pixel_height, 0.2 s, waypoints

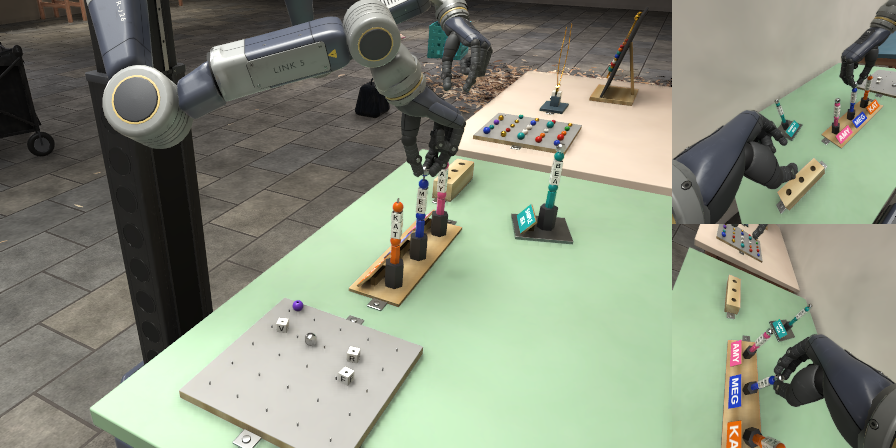R 138 330 818, 0 100 0, 89 0 46, 7, tips 15 35 124, 24 56 125, 7 56 126, -10 42 59, -21 41 54. L 241 282 1130, -21 91 -36, -63 15 76, 18, tips 15 -23 124, 15 -71 126, 6 -43 74, -10 -40 66, -21 -39 59. Base. Camera 487, 0 47 88, 100 0 0

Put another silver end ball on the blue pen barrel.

R424168152500500500493t500506498i499497499m499497499r500500500l500500500 L457083205500500500499t500500500i500501499m500500500r500500500l500500500 B500500500
